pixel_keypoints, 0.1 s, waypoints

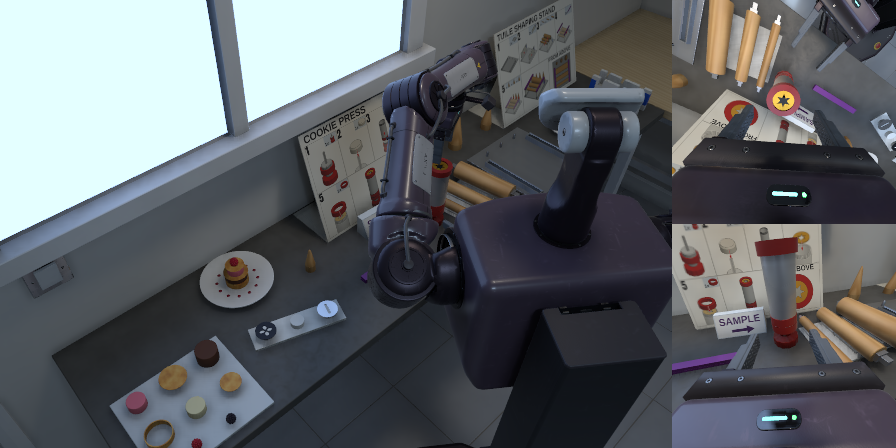R 312 -12 1504, -53 -43 73, 84 -38 38, 72. L 258 -186 1445, 0 71 71, -40 65 -65, 86. Base. Camera 1136, -1 -71 -70

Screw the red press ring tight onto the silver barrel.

done
